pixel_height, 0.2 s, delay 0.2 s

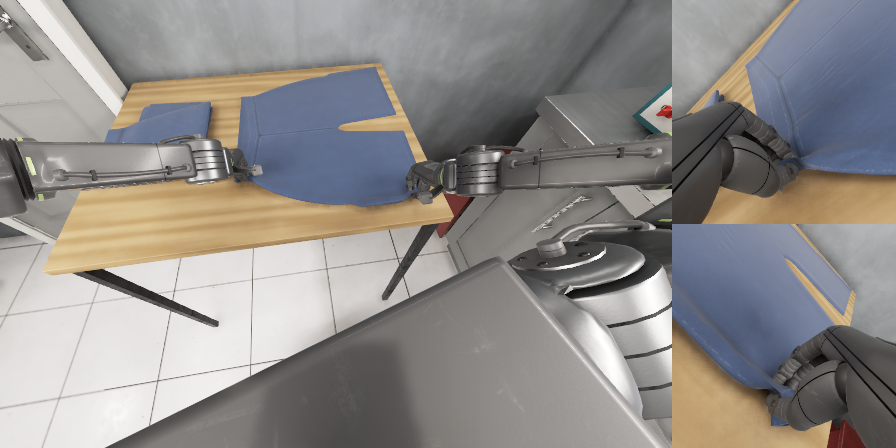R 188 472 376, -2 100 5, -30 -6 95, 6, tips 13 32 103, 18 49 104, 3 52 104, -10 48 102, -24 50 92. L -228 469 419, -1 100 9, 16 9 -98, 0, tips 13 -39 103, 18 -50 107, 4 -47 106, -11 -41 103, -24 -42 92. Base. Camera 484, 0 85 52, 100 0 0

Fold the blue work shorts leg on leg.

R412190011500500500494t501510497i500496498m500498499r500500500l500499500 L244177014500500500500t502490496i499513495m500506497r500500499l500500500
